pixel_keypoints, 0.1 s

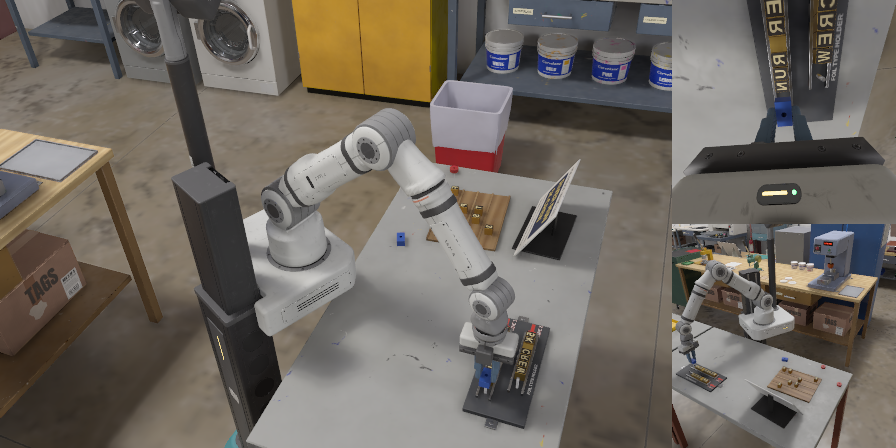R 323 321 1453, 9 79 60, 91 18 -37, 22. Base. Camera 1244, -9 -79 -61

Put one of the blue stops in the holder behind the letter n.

R651665501641720500656725502 B500500500
